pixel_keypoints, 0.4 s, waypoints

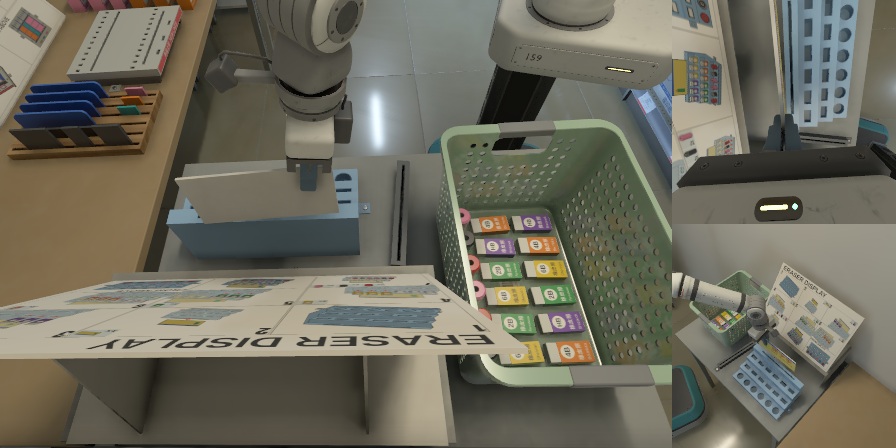R -35 -58 498, -7 56 83, -3 -83 56, 3. Camera 1427, -7 -50 -86

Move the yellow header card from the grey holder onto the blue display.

R460321514458434523459417515
